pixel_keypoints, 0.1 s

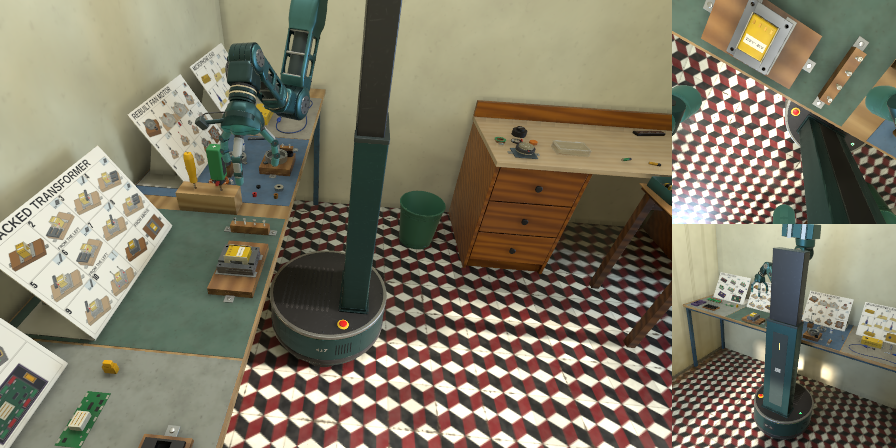R -218 -144 956, -5 81 59, 7 -58 81, 122, tips 0 -70 153, 60 35 153, -60 35 153. Base. Camera 1573, 4 -79 -61

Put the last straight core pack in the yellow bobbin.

R406341500403434497418391503t500500500i500500500m500500500 B500500495
